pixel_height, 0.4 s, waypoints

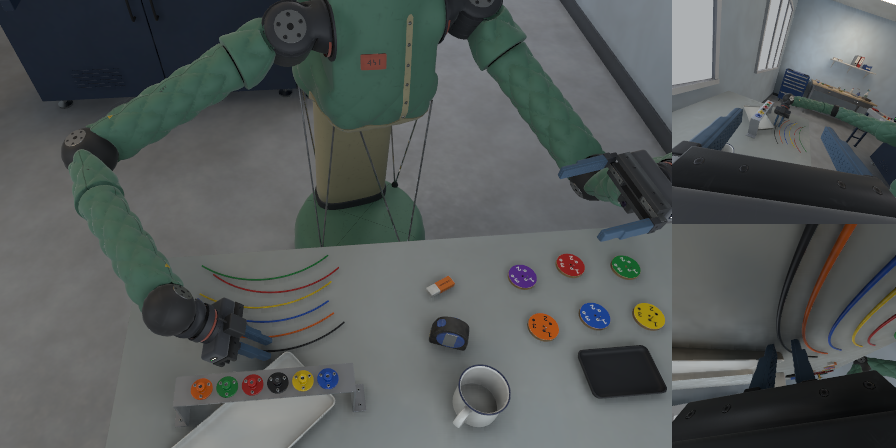R -139 926 428, 70 71 0, 0 0 100, 21. L 381 586 508, -97 7 -24, -24 -8 97, 110. Camera 942, 0 78 62, 100 0 0

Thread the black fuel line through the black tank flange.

R263348011500500501500 L586202355500500500500
